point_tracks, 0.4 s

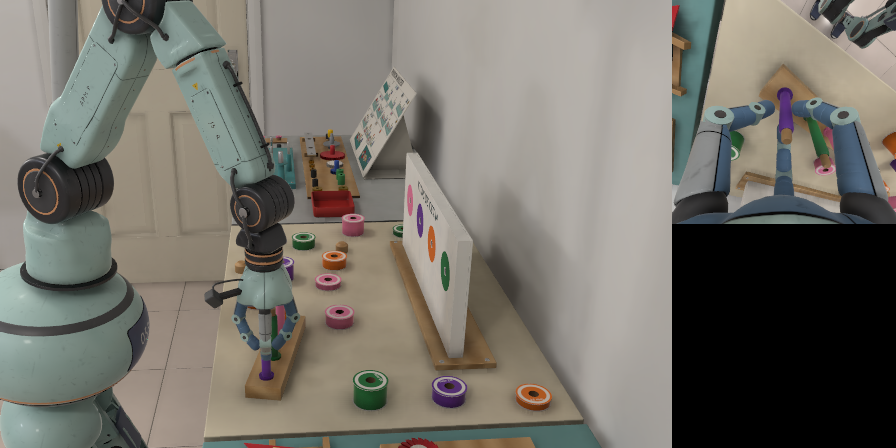R -114 200 1199, -2 92 39, -8 -39 92, 23, tips 0 -21 144, 17 9 144, -17 9 144. Base. Camera 729, 1 -92 -38
0: (263.7, 279.9, 1.152)
1: (265.3, 352.3, 1.179)
2: (265.5, 337.9, 1.219)
3: (0.000, -0.021, 0.144)
4: (0.017, 0.009, 0.144)
5: (-0.017, 0.009, 0.144)
base: (0.000, 0.000, 0.000)

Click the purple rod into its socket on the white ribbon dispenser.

0: (263.7, 296.9, 1.164)
1: (265.5, 369.6, 1.187)
2: (265.8, 352.5, 1.234)
3: (0.000, -0.024, 0.147)
4: (0.020, 0.011, 0.147)
5: (-0.020, 0.012, 0.147)
